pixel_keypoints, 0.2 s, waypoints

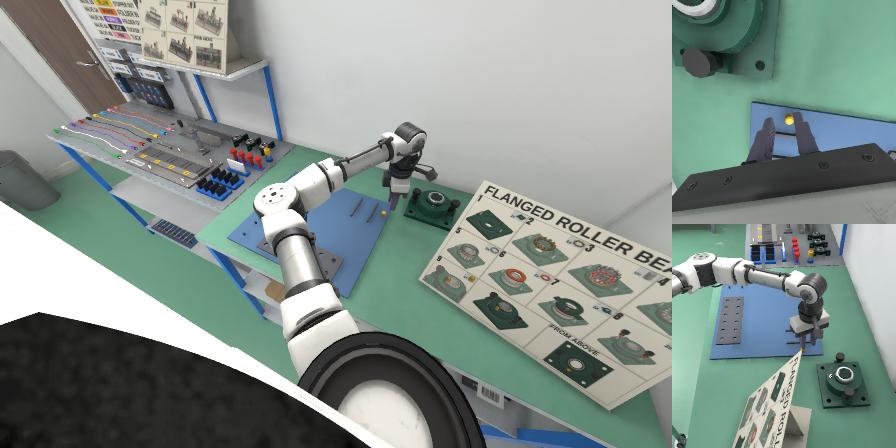R 184 -69 732, 0 64 77, -10 76 -64, 27. Base. Head 26 50. Camera 1433, 0 -64 -77

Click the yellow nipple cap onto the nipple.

R555426513547463511548478510 B500500500 E499500
